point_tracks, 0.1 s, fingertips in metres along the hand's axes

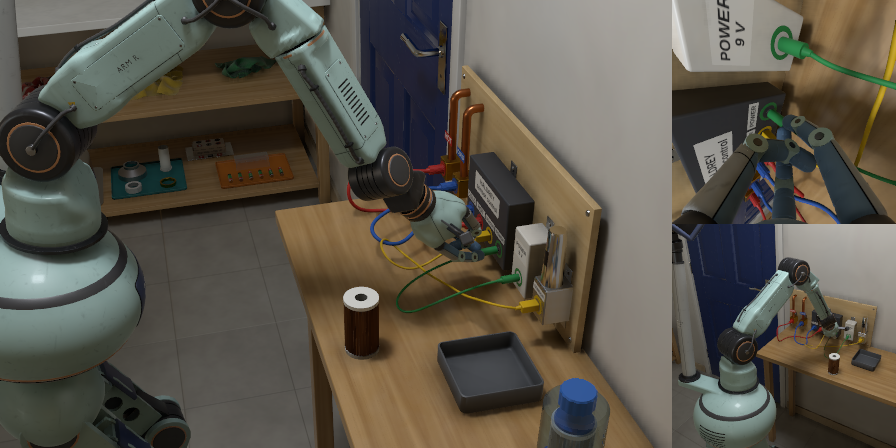R 233 40 1494, 66 45 60, -74 50 45, 12, tips 0 26 110, 8 2 151, -7 4 150. Base. Camera 920, -3 -84 -53
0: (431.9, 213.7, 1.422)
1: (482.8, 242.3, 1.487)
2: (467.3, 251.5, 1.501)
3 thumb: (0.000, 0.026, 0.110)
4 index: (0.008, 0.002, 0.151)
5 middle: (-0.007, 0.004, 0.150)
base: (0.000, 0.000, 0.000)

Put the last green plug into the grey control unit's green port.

0: (436.3, 212.4, 1.424)
1: (484.2, 242.5, 1.491)
2: (474.5, 248.4, 1.500)
4 index: (0.001, 0.000, 0.146)
5 middle: (0.000, 0.000, 0.146)
